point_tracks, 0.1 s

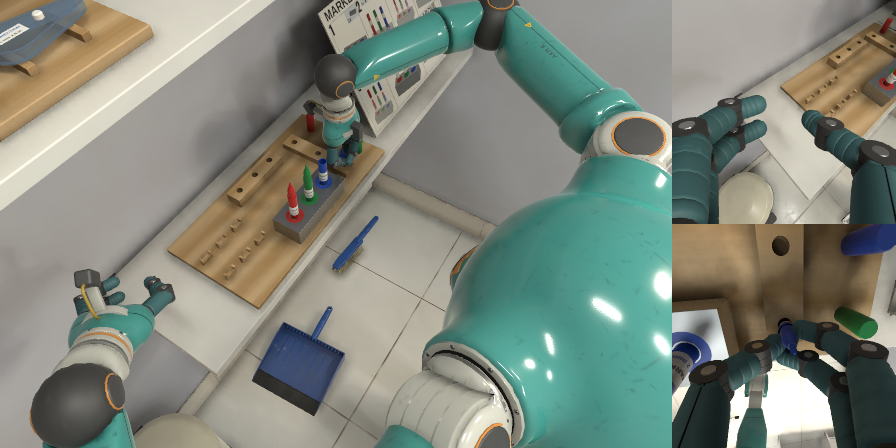R 17 -138 994, 8 46 88, 54 -77 35, 0, tips 0 -7 144, 12 15 147, -12 0 143. L -276 87 638, -20 -32 93, 97 -20 14, 29, tips 0 24 145, 12 -23 146, -12 -22 146. Base. Camera 790, -2 -57 -82
0: (339.2, 120.4, 0.888)
1: (340.5, 160.9, 0.990)
2: (345.5, 154.1, 0.997)
3: (0.000, -0.007, 0.144)
4: (0.012, 0.015, 0.147)
5: (-0.012, 0.000, 0.143)
10: (109.4, 335.0, 0.526)
11: (149.5, 283.4, 0.641)
12: (112.4, 291.3, 0.634)
13: (0.000, 0.024, 0.145)
14: (0.012, -0.023, 0.146)
15: (-0.012, -0.022, 0.146)
base: (0.000, 0.000, 0.000)

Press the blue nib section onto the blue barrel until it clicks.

0: (338.6, 112.6, 0.869)
1: (340.0, 154.7, 0.972)
2: (345.0, 147.8, 0.979)
3: (0.000, 0.009, 0.136)
4: (0.012, -0.005, 0.139)
5: (-0.012, -0.007, 0.139)
10: (109.4, 335.1, 0.526)
11: (149.6, 283.4, 0.641)
12: (112.3, 291.4, 0.634)
